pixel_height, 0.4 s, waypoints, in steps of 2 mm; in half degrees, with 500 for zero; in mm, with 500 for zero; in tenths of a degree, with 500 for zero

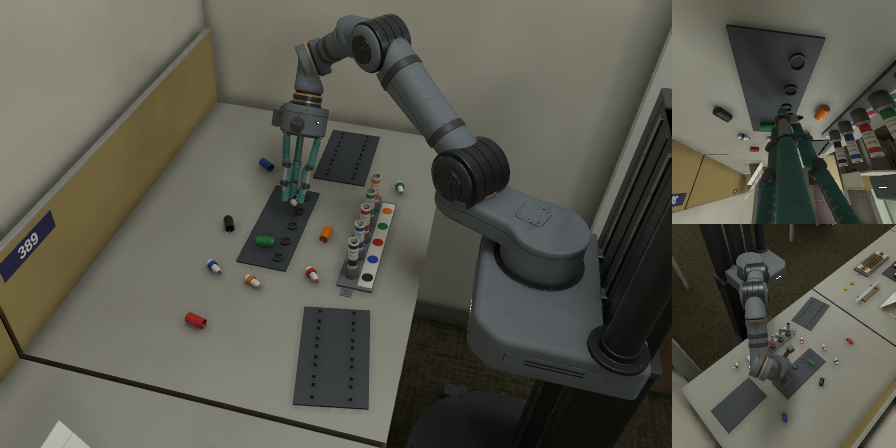R -67 888 1094, -13 85 -50, 81 39 45, 25. Base. Camera 1705, 2 66 75, 100 -3 0

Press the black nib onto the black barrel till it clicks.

R311205423512527443497 B500501500
